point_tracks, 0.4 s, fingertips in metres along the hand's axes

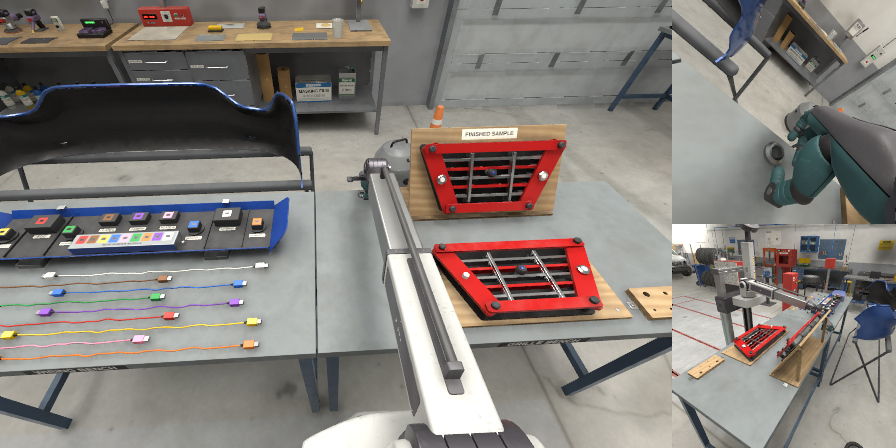R 114 -128 1212, 1 69 73, -7 -73 69, 23, tips 17 19 106, 16 77 105, 6 36 87, -8 31 78, -18 32 70. Base. Head -3 47. Camera 803, 0 -68 -73
0: (364.7, 167.4, 1.125)
1: (363.6, 195.1, 1.198)
2: (362.3, 188.2, 1.227)
3 thumb: (0.017, 0.019, 0.106)
4 index: (0.016, 0.077, 0.105)
5 middle: (0.006, 0.036, 0.087)
6 ring: (-0.008, 0.031, 0.078)
7 little: (-0.018, 0.032, 0.070)
base: (0.000, 0.000, 0.000)
head: (-0.053, 0.818)

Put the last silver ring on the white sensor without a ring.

0: (364.3, 167.7, 1.128)
1: (363.2, 195.3, 1.200)
2: (361.9, 188.5, 1.230)
5 middle: (0.006, 0.037, 0.086)
